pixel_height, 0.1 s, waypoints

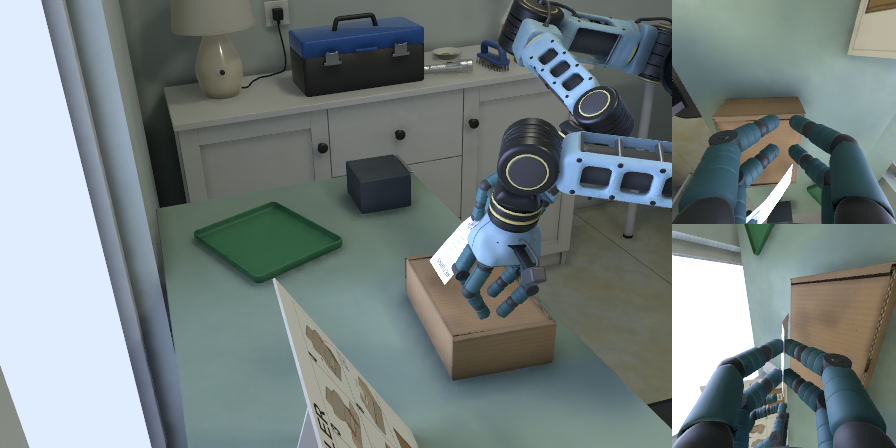R 195 491 925, -75 64 -15, 63 77 13, 0, tips 19 -6 130, 19 5 130, -19 4 130, -19 -8 130. L 168 520 766, -13 97 19, -98 -9 -19, 9, tips 19 13 131, 19 -13 131, -19 -13 131, -19 13 131. Base. Camera 661, -3 46 89, 100 6 0

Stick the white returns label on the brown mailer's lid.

R485244130500500500500t500509496i500489494m500490495r500510495 L471276131490499497501t500500500i500500499m500500499r500500500 B500500500
